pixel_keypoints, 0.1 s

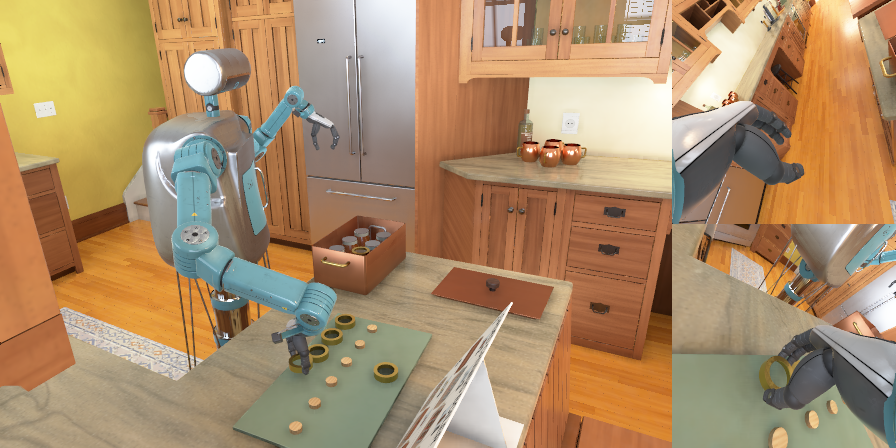R -79 310 1132, 5 93 36, -35 -32 88, 48, tips 15 15 124, 24 79 125, 6 78 125. L -43 -305 1957, 5 93 36, -99 10 -11, 44, tips 15 -18 124, 24 -76 125, 6 -76 126. Base. Camera 735, -5 -93 -36

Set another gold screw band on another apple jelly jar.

R464600506471679511465661500t501514498i499492499m500493499 L486337500478384500497382500t500500500i500500500 B500500500
